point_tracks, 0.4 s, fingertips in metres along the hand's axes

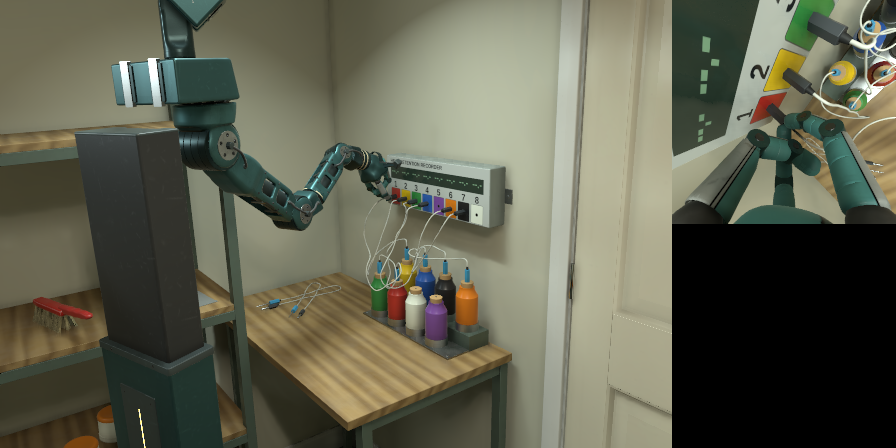R 163 -92 1798, 46 66 59, -70 68 -22, 15, tips 0 29 106, 8 5 151, -7 4 151. Base. Camera 755, -5 -97 -25
0: (370.3, 166.6, 1.727)
1: (390.3, 190.2, 1.802)
2: (382.8, 197.6, 1.794)
3 thumb: (0.000, 0.029, 0.106)
4 index: (0.008, 0.005, 0.151)
5 middle: (-0.007, 0.004, 0.151)
base: (0.000, 0.000, 0.000)

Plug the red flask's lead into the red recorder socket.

0: (370.5, 167.3, 1.729)
1: (390.5, 190.7, 1.803)
2: (383.1, 198.1, 1.796)
4 index: (-0.003, -0.002, 0.142)
5 middle: (0.002, -0.001, 0.143)
base: (0.000, 0.000, -0.001)
